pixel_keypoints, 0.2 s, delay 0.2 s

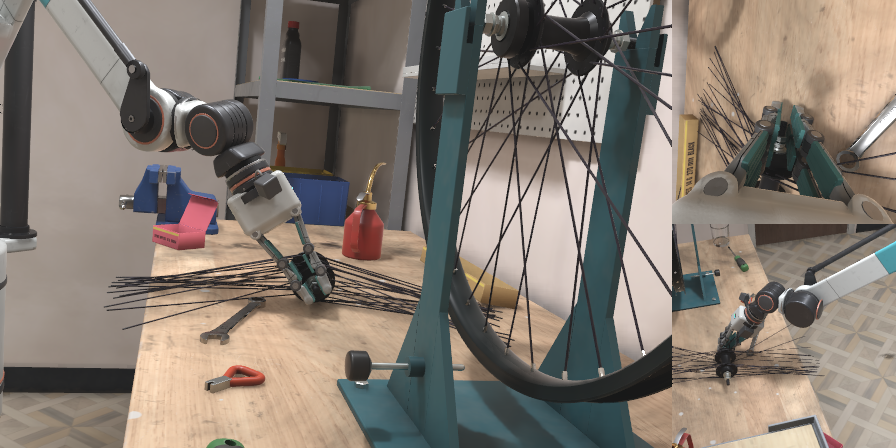R -32 84 980, 51 86 0, -86 51 -2, 14. Camera 275, 10 -98 -15

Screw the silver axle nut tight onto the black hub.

R478458506488588502474588500
